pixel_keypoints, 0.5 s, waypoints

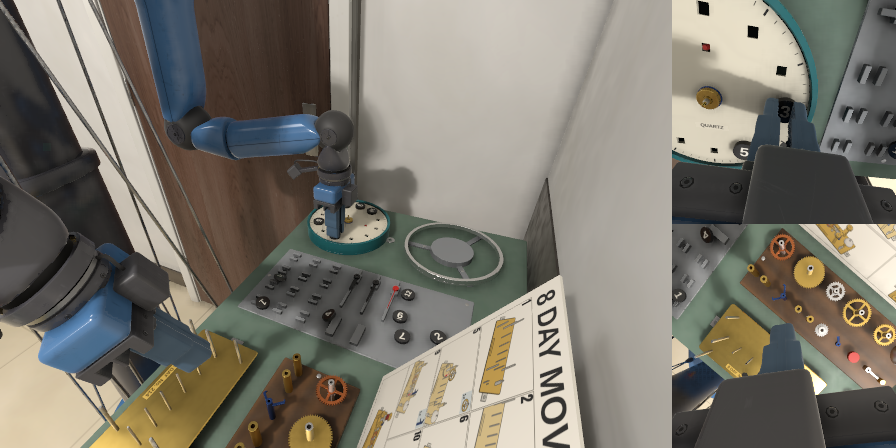R -142 127 331, 43 62 66, 43 50 -75, 0. L -1 11 756, 1 83 56, -47 50 -73, 13. Base. Camera 477, -2 -83 -56

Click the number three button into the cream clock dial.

R244602500 L498445514 B500500500
